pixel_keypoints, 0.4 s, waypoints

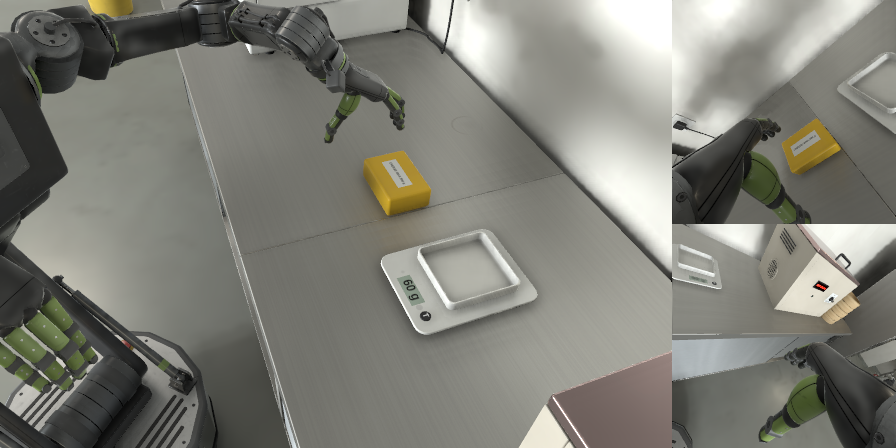R -310 120 575, -1 70 72, 90 31 -30, 96, tips 15 -12 123, 21 106 124, 4 106 125, -13 107 122, -28 104 102. L 51 -166 982, -1 69 72, -95 23 -23, 96, tips 15 21 119, 21 -114 119, 4 -115 121, -13 -114 117, -28 -112 97. Camera 737, 0 -70 -72

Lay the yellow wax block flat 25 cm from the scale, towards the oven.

done
